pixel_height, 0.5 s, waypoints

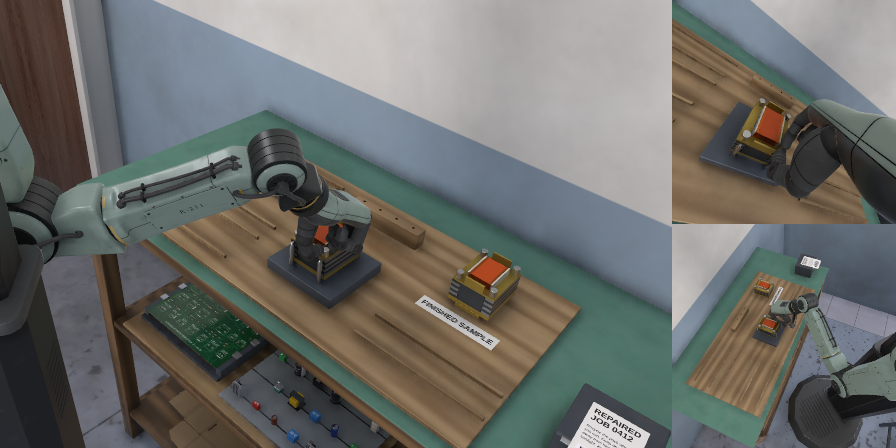R 44 655 797, 0 100 0, 78 0 63, 0, tips 31 42 128, 26 69 132, 8 54 76, -14 52 67. Base. Camera 744, 5 59 80, 100 -9 0

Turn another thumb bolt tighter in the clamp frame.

R327256088500500500516t495488500i497513499m500499508r500498507 B500500500
